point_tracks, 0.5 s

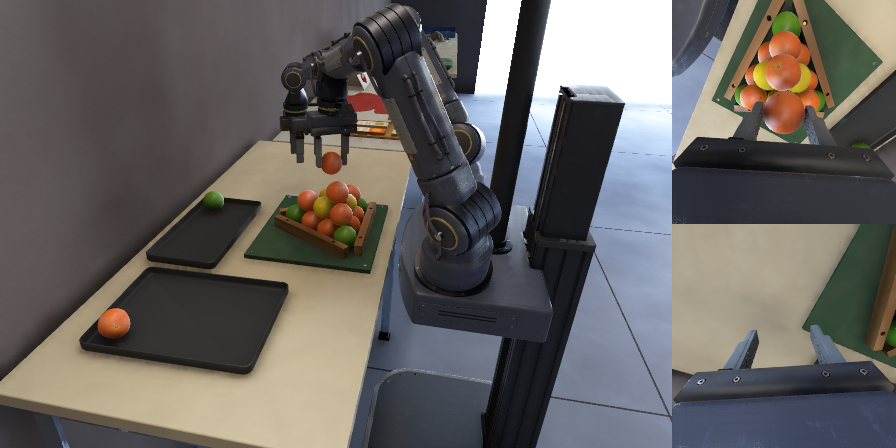R -115 -206 1460, -1 88 48, 29 46 -84, 68. L -11 -154 1203, -1 88 48, -95 14 -28, 53. Base. Camera 628, 1 -88 -48
0: (294.9, 113.0, 1.402)
1: (292.9, 148.1, 1.496)
2: (299.6, 158.3, 1.423)
10: (330.7, 111.0, 1.146)
11: (316.0, 161.4, 1.193)
12: (344.6, 158.3, 1.213)
base: (0.000, 0.000, 0.000)

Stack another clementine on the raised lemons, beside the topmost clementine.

0: (295.0, 112.9, 1.402)
1: (292.9, 148.0, 1.497)
2: (299.6, 158.2, 1.423)
10: (341.7, 130.3, 1.190)
11: (327.8, 177.9, 1.239)
12: (354.0, 174.8, 1.258)
